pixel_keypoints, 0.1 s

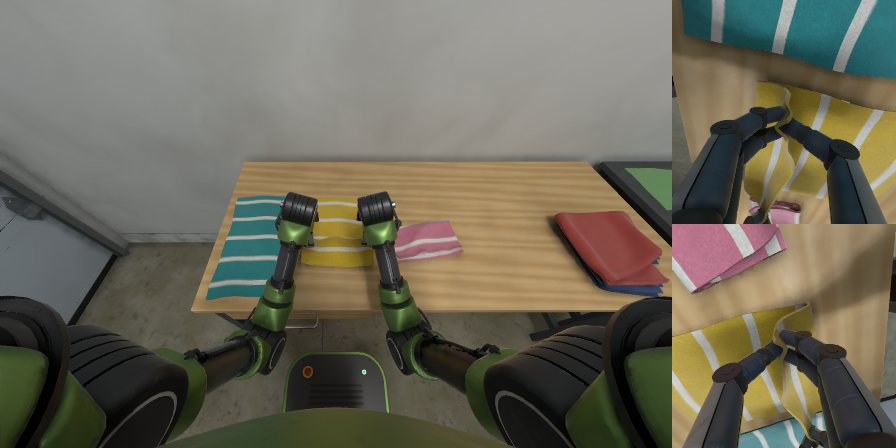R 108 58 751, 0 65 76, -20 74 -64, 0, tips 0 -8 146, 12 3 148, -12 3 146. L -94 57 759, 0 65 76, -10 -75 65, 0, tips 0 6 141, 12 -7 144, -12 -6 144. Base. Head 0 54. Camera 1534, 0 -58 -81

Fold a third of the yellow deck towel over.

R534481556530513549530523541t500525486i500479489m500482491 L470480551474513541474520541t500486493i500513494m500513494 E499500
